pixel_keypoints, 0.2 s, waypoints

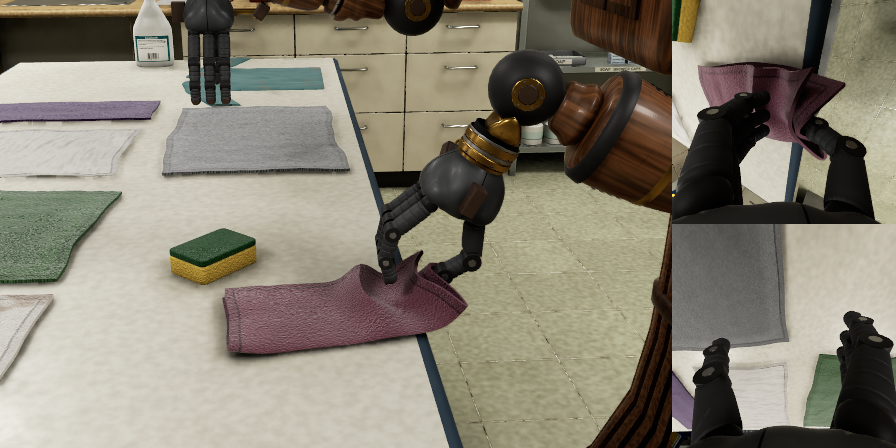R -200 -227 1330, 1 93 37, 8 37 -93, 126, tips 0 -75 145, 23 74 147, 0 74 147, -23 74 147. L 84 51 911, -46 80 37, 89 41 21, 33, tips 0 26 145, 23 -24 147, 0 -24 147, -23 -24 147. Camera 433, -1 -93 -37

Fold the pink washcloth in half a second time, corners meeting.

R373178500 L630434500592579500556553500t500500500i500501500m500499500r500500500
